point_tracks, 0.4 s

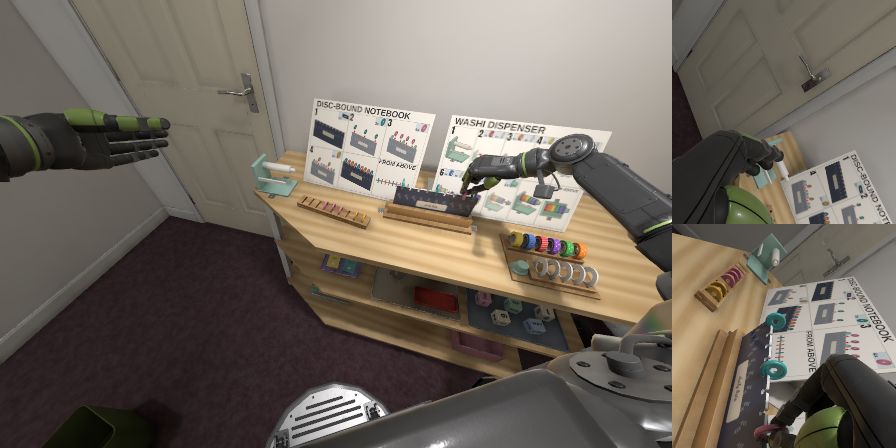R 377 -96 649, -5 44 90, -85 -50 19, 0, tips 13 41 124, 17 54 126, 7 45 63, -10 43 56, -22 42 51. L -287 -158 364, 78 -29 55, 62 27 -73, 96, tips 15 12 123, 21 -106 124, 4 -106 125, -13 -107 122, -28 -104 102. Base. Camera 545, 0 -69 -73
0: (494.3, 161.2, 0.541)
1: (469.1, 191.4, 0.647)
2: (462.4, 188.1, 0.651)
3: (0.013, 0.041, 0.124)
4: (0.017, 0.054, 0.126)
5: (0.007, 0.045, 0.063)
6: (-0.010, 0.043, 0.056)
7: (-0.022, 0.042, 0.051)
10: (46.8, 129.8, 0.297)
11: (159.1, 123.2, 0.321)
12: (155.8, 126.4, 0.406)
13: (0.015, 0.012, 0.123)
14: (0.021, -0.106, 0.124)
15: (0.004, -0.106, 0.125)
16: (-0.013, -0.107, 0.122)
17: (-0.028, -0.104, 0.102)
base: (0.000, 0.000, 0.000)

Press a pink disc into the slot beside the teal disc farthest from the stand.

0: (494.2, 163.9, 0.546)
1: (468.5, 193.5, 0.651)
2: (461.9, 190.2, 0.655)
3: (0.021, 0.065, 0.113)
4: (0.021, 0.027, 0.114)
5: (0.007, 0.044, 0.063)
6: (-0.010, 0.042, 0.056)
10: (47.1, 129.7, 0.298)
11: (159.4, 123.1, 0.321)
12: (156.1, 126.4, 0.406)
